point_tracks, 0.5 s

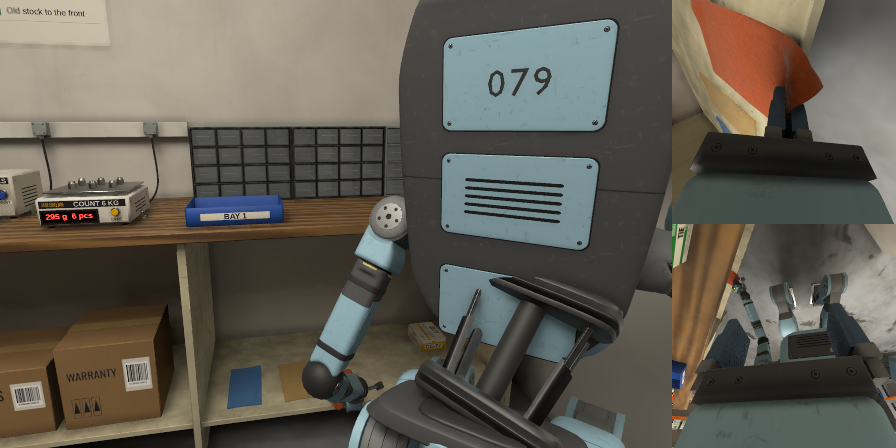R 559 -227 1250, 0 97 23, 83 13 -54, 94. L 49 642 1514, -11 57 81, 13 82 -56, 3. Camera 1162, 0 -97 -23
0: (525.1, 105.9, 1.222)
1: (501.2, 146.8, 1.281)
2: (541.9, 147.8, 1.219)
10: (353.3, 391.5, 1.417)
11: (348.9, 402.8, 1.508)
12: (347.9, 396.1, 1.521)

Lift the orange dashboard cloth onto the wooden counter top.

0: (525.1, 105.8, 1.222)
1: (501.2, 146.8, 1.281)
2: (542.0, 147.8, 1.219)
10: (351.6, 367.8, 1.429)
11: (348.6, 387.9, 1.500)
12: (347.6, 382.5, 1.515)
